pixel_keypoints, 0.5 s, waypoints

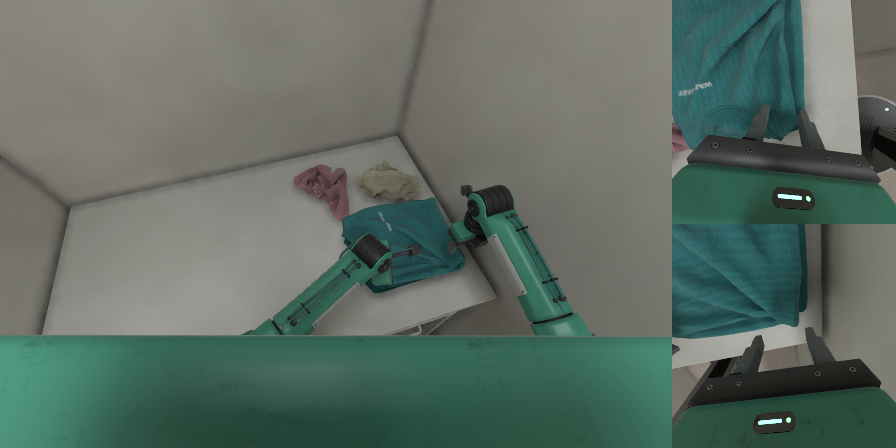R 359 62 817, 8 52 85, 95 -30 9, 62. L 153 131 838, 35 30 89, 0 95 -32, 42. Base. Head 0 57. Camera 1718, 0 -54 -84

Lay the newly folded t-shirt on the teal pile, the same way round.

R639499500 L550544517558581503550552517 B500500500
